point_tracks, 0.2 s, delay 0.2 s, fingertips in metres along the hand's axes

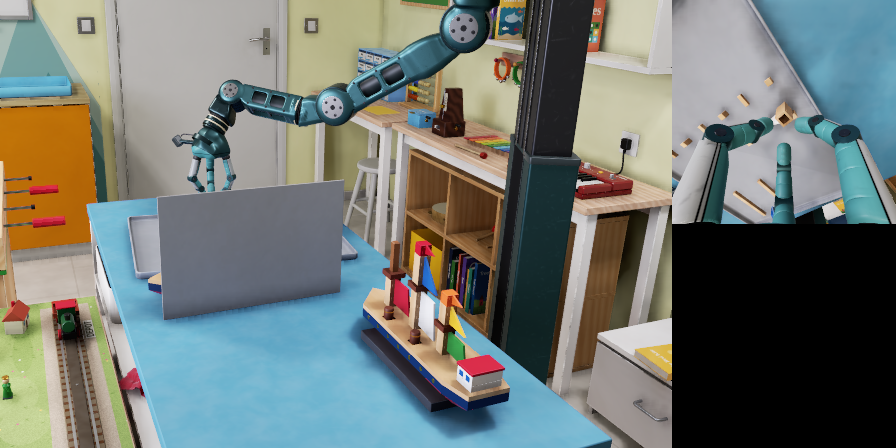R -310 -81 1800, -3 94 33, 73 -20 65, 30, tips 0 -24 152, 21 12 152, -20 12 152. Base. Camera 624, 3 -94 -34
0: (209.9, 143.3, 1.760)
1: (202.4, 192.2, 1.783)
2: (219.4, 188.7, 1.816)
3 thumb: (0.000, -0.024, 0.152)
4 index: (0.021, 0.012, 0.152)
5 middle: (-0.020, 0.012, 0.152)
base: (0.000, 0.000, 0.000)

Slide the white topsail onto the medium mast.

0: (210.0, 146.6, 1.762)
1: (202.5, 195.3, 1.786)
2: (219.5, 191.7, 1.819)
4 index: (0.021, 0.012, 0.153)
